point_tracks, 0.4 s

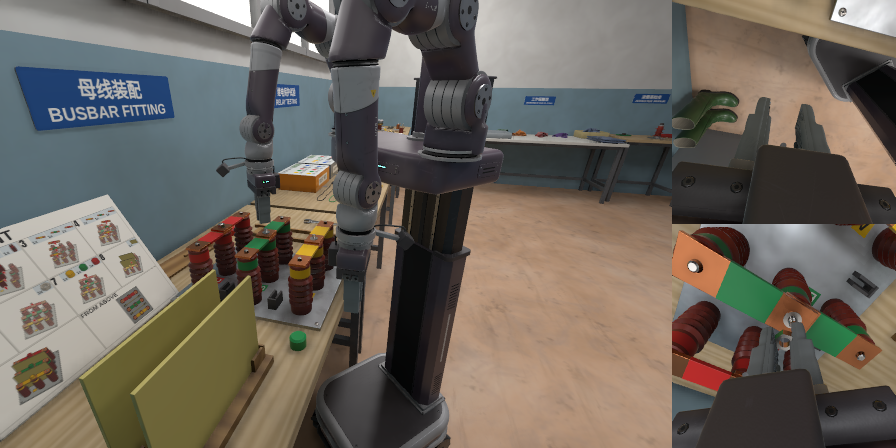R -193 -19 828, -2 92 38, 47 35 -81, 16. L 33 147 602, -1 92 38, 22 -37 90, 27. Base. Camera 1351, 1 -92 -39
0: (259.2, 171.4, 0.782)
1: (260.6, 213.8, 0.843)
2: (264.4, 218.3, 0.814)
10: (354.2, 243.2, 0.556)
11: (354.1, 292.1, 0.623)
12: (350.1, 306.5, 0.581)
base: (0.000, 0.000, 0.000)

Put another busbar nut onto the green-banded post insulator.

0: (262.1, 173.7, 0.780)
1: (263.7, 216.6, 0.837)
2: (267.1, 220.3, 0.814)
10: (354.1, 243.2, 0.556)
11: (353.9, 292.1, 0.623)
12: (349.9, 306.5, 0.581)
